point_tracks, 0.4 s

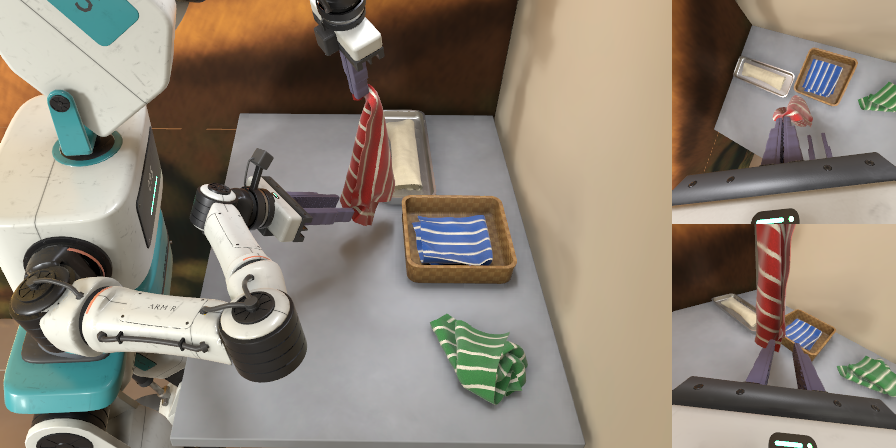R 4 -28 1159, 73 -2 69, 58 55 -60, 33. L 38 -225 1081, 16 44 88, 51 73 -46, 2. Base. Camera 938, 0 -73 -68
0: (284.6, 207.3, 1.077)
1: (328.9, 199.0, 1.175)
2: (346.4, 215.3, 1.143)
10: (347.5, 36.1, 0.975)
11: (361.4, 90.8, 1.076)
12: (354.5, 82.3, 1.086)
base: (0.000, 0.000, 0.000)

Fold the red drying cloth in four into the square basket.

0: (284.7, 203.8, 1.086)
1: (331.5, 196.5, 1.180)
2: (346.9, 212.2, 1.149)
10: (347.4, 36.0, 0.975)
11: (361.5, 90.9, 1.076)
12: (354.3, 82.1, 1.087)
